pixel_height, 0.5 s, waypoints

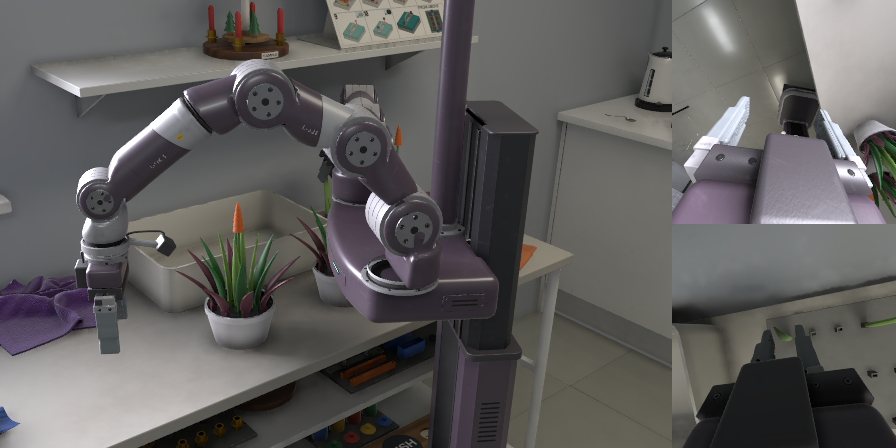R -6 779 2222, -31 87 38, 78 1 62, 32. L -331 638 1080, 0 100 0, -13 0 99, 94. Base. Camera 922, 1 39 92, 100 -2 0

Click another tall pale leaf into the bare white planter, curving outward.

R326175142501499500468 L113327284 B500500500
